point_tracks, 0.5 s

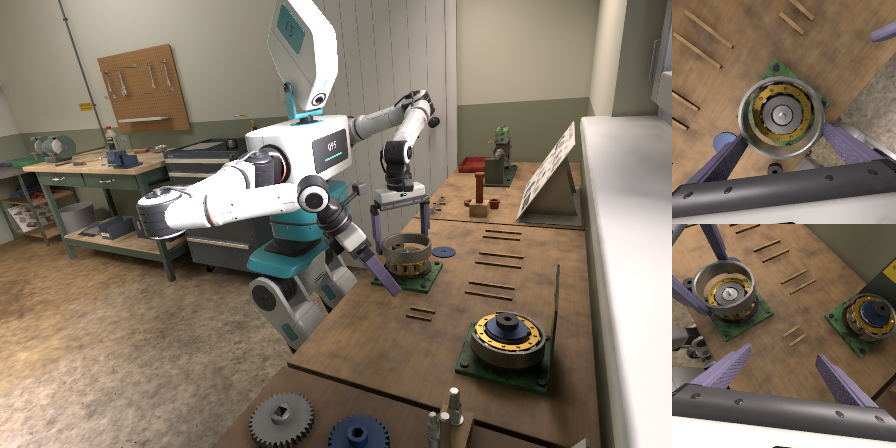R 102 118 894, 57 69 45, 33 32 -89, 119. L 186 56 1105, 12 92 37, -95 21 -22, 128. Base. Camera 1363, -12 -92 -36
0: (350.9, 239.5, 0.840)
1: (367.7, 262.5, 0.956)
2: (394.2, 289.3, 0.832)
10: (399.0, 202.8, 1.061)
11: (376.8, 249.0, 1.089)
12: (425.2, 237.5, 1.122)
base: (0.000, 0.000, 0.000)

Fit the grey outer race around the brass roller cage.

0: (350.6, 239.2, 0.840)
1: (367.6, 262.2, 0.957)
2: (394.0, 288.9, 0.833)
10: (399.0, 207.3, 1.067)
11: (378.7, 253.0, 1.095)
12: (423.9, 242.2, 1.125)
